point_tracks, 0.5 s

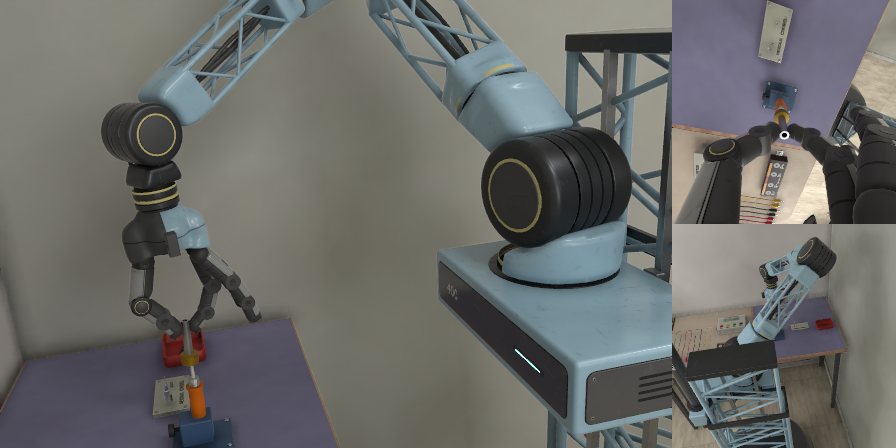R -221 141 936, 13 94 31, 90 -24 36, 6, tips 0 -16 175, 30 95 177, 0 13 178, -30 94 177. Camera 591, -7 -96 -29
0: (166.0, 243.1, 0.899)
1: (174.6, 322.5, 0.931)
2: (192.3, 317.2, 0.941)
3: (0.000, -0.016, 0.175)
4: (0.030, 0.095, 0.177)
5: (0.000, 0.013, 0.178)
6: (-0.030, 0.094, 0.177)

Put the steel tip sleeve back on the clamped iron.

0: (167.3, 252.0, 0.902)
1: (177.7, 330.2, 0.936)
2: (191.2, 326.1, 0.944)
3: (0.000, -0.004, 0.171)
5: (0.000, -0.005, 0.170)
